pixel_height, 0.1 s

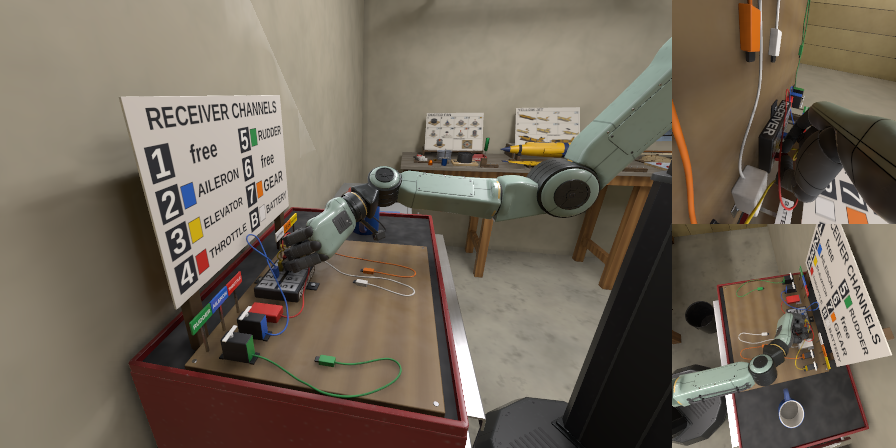R -110 309 561, -87 47 13, -15 -1 -99, 0, tips 19 44 129, 25 68 133, 8 54 76, -14 52 67. Camera 345, -1 38 92, 100 2 0

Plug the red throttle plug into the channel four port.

R285261029492499501501t506522487i504477484m500500500r500500500
